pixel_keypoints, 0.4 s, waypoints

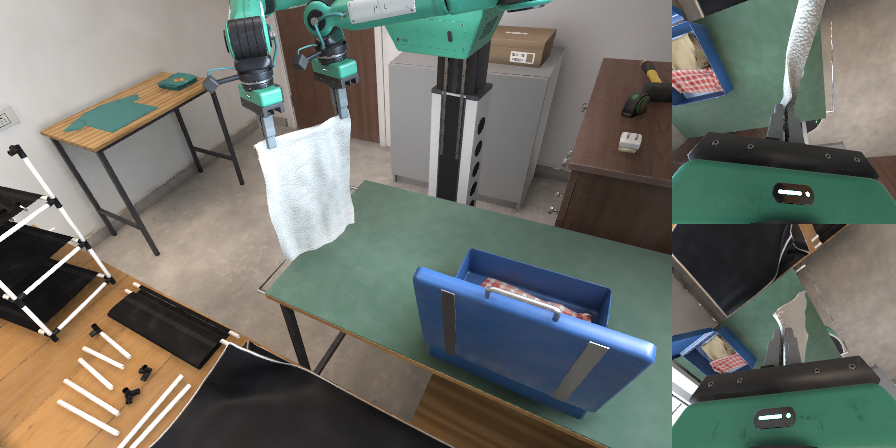R -144 -178 882, 10 82 56, -56 -42 71, 5. L 13 -261 950, 16 79 60, -56 -42 71, 5. Base. Camera 1610, -11 -75 -65

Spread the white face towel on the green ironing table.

R424295493437381497433377492 L499256494505333493509335498 B509514576
